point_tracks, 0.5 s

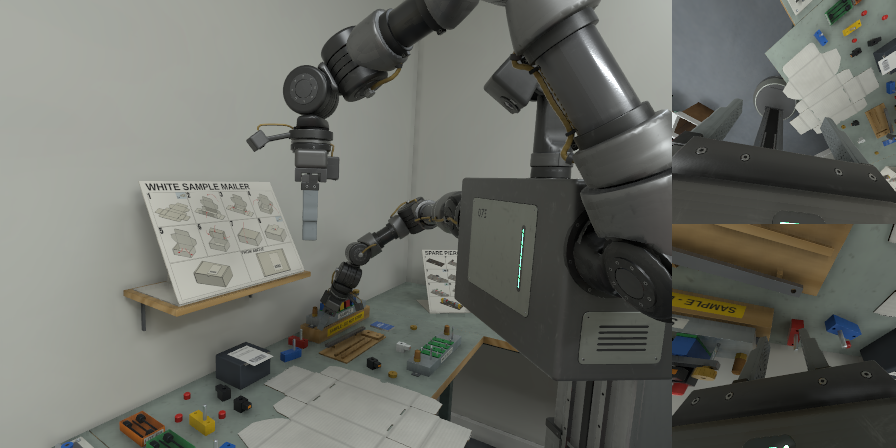R -46 346 1377, -42 85 33, -20 26 -94, 42. L -44 5 635, -3 99 12, -8 -12 99, 110. Camera 605, 3 -99 -12
0: (336.4, 294.8, 1.337)
1: (323.9, 317.3, 1.406)
2: (319.8, 326.2, 1.347)
10: (309.7, 150.7, 0.621)
11: (307.6, 221.1, 0.700)
12: (308.7, 231.7, 0.571)

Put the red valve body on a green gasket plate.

0: (321.5, 299.6, 1.333)
1: (310.8, 322.4, 1.402)
2: (300.9, 328.0, 1.348)
10: (309.6, 150.7, 0.621)
11: (307.5, 221.2, 0.700)
12: (308.6, 231.7, 0.571)
